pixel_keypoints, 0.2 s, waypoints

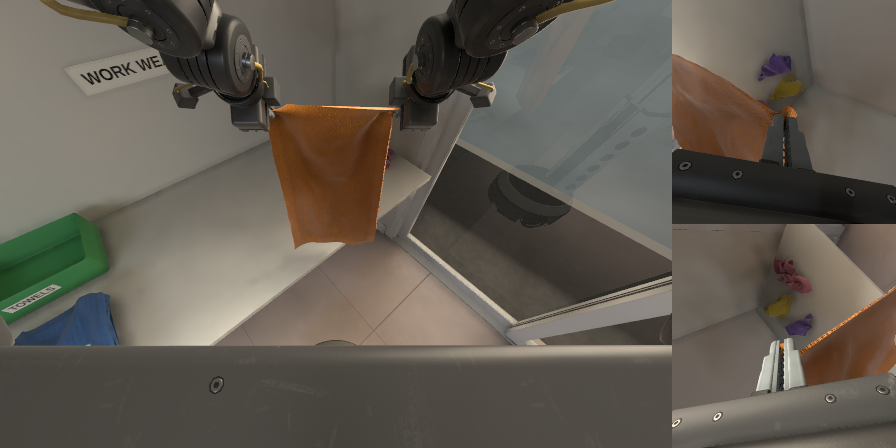R 133 -230 451, 0 -19 98, 0 98 19, 4. L -137 -228 449, 0 -19 98, 0 -98 -19, 4. Base. Head 0 56. Camera 788, 0 -56 -83

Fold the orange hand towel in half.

R587292510565317507564340509 L408292509431318506432342508 B488500508
